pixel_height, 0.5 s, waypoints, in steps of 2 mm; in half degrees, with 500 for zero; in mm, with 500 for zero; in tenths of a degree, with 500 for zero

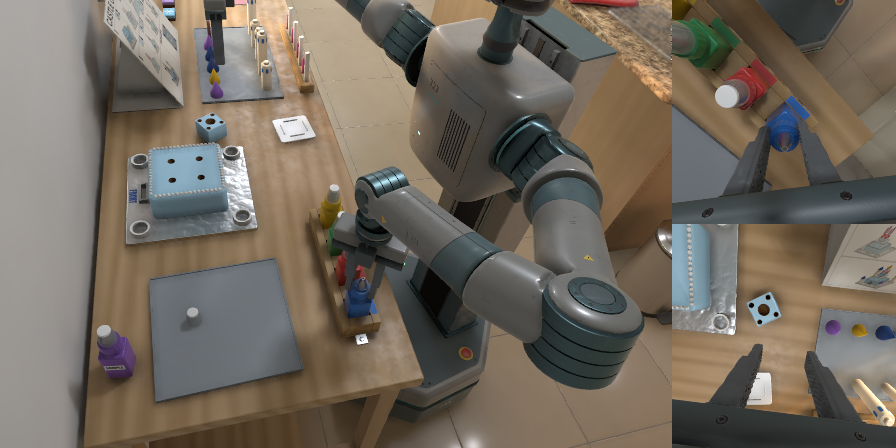R -231 699 1149, 0 100 0, -20 0 98, 56. L 121 808 543, 0 100 0, 93 0 -37, 36. Base. Camera 1767, 7 75 65, 100 -9 0

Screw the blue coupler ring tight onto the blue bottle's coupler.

R218051534 L360286479500639500464 B500500500
